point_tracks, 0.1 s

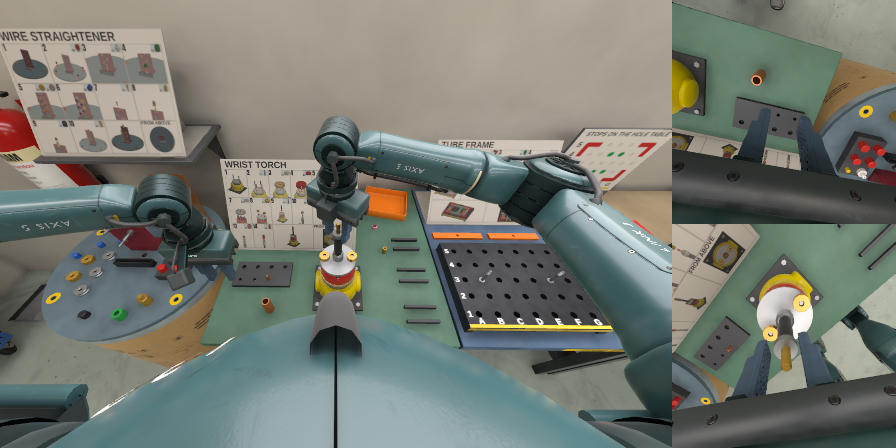R 3 18 488, 1 66 75, 83 42 -37, 31. L -243 106 474, 0 66 75, -100 1 -1, 30. Base. Head 0 49. Camera 644, 0 -66 -75
0: (336.3, 188.8, 0.397)
1: (326.8, 226.5, 0.497)
2: (346.4, 236.6, 0.478)
10: (193.6, 238.6, 0.384)
11: (208.6, 273.2, 0.474)
12: (232.2, 272.9, 0.474)
base: (0.000, 0.000, 0.000)
head: (-0.001, 0.850)

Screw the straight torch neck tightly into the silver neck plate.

0: (336.5, 189.3, 0.397)
1: (325.0, 230.9, 0.489)
2: (348.4, 232.9, 0.485)
10: (193.7, 238.6, 0.384)
11: (208.7, 273.3, 0.474)
12: (232.3, 273.0, 0.475)
head: (-0.002, 0.849)
